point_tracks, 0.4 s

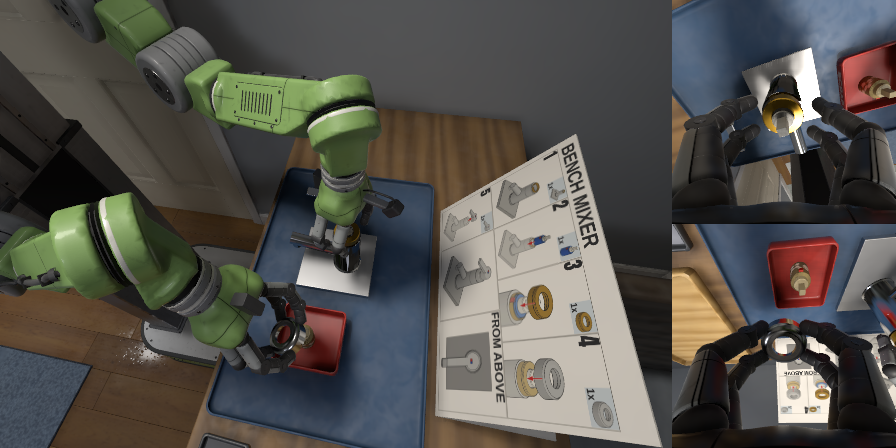R -74 156 454, 48 55 68, 24 -83 50, 31, tips 19 -23 146, 18 24 146, -18 25 146, -18 -25 146. L 17 12 572, 4 52 85, -50 75 -43, 58, tips 18 37 147, 18 -36 147, -18 -36 146, -18 36 146. Base. Camera 1463, -4 -52 -85
0: (220.8, 300.9, 0.372)
1: (276.5, 352.4, 0.441)
2: (288.1, 316.0, 0.466)
3: (0.019, -0.023, 0.146)
4: (0.018, 0.024, 0.146)
5: (-0.018, 0.025, 0.146)
6: (-0.018, -0.025, 0.146)
10: (342.9, 188.5, 0.470)
11: (333.4, 246.7, 0.556)
12: (354.8, 213.6, 0.589)
13: (0.018, 0.037, 0.147)
14: (0.018, -0.036, 0.147)
15: (-0.018, -0.036, 0.146)
16: (-0.018, 0.036, 0.146)
base: (0.000, 0.000, 0.000)

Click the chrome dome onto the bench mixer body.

0: (221.8, 301.3, 0.372)
1: (279.1, 347.2, 0.445)
2: (287.3, 321.3, 0.463)
3: (0.019, -0.004, 0.139)
4: (0.020, -0.004, 0.135)
5: (-0.016, -0.003, 0.135)
6: (-0.016, 0.004, 0.135)
10: (342.9, 172.5, 0.447)
11: (334.6, 237.1, 0.531)
12: (354.2, 201.4, 0.567)
13: (0.019, 0.037, 0.147)
14: (0.018, -0.037, 0.147)
15: (-0.018, -0.038, 0.147)
16: (-0.018, 0.037, 0.147)
